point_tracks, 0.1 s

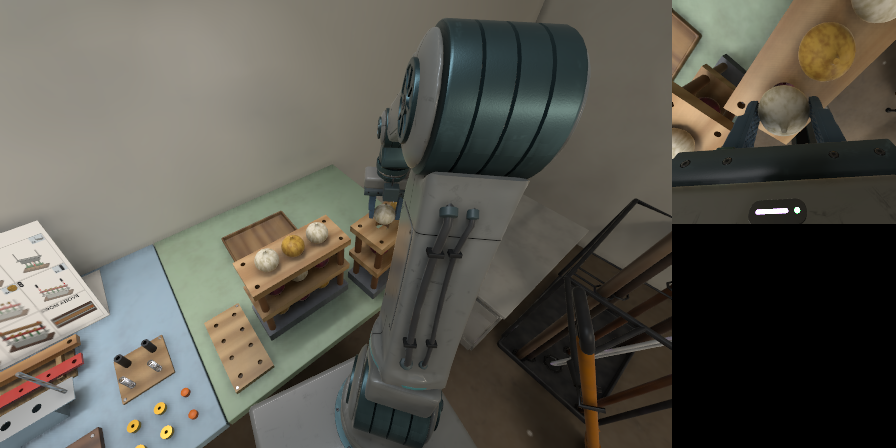R 119 -26 701, 0 68 73, 100 5 -5, 52. Base. Camera 771, 0 -68 -73
0: (390.5, 172.2, 0.614)
1: (368.7, 211.4, 0.703)
2: (398.4, 212.9, 0.700)
base: (0.000, 0.000, 0.000)

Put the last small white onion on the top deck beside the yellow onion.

0: (390.2, 173.3, 0.616)
1: (370.7, 212.3, 0.705)
2: (396.0, 213.6, 0.702)
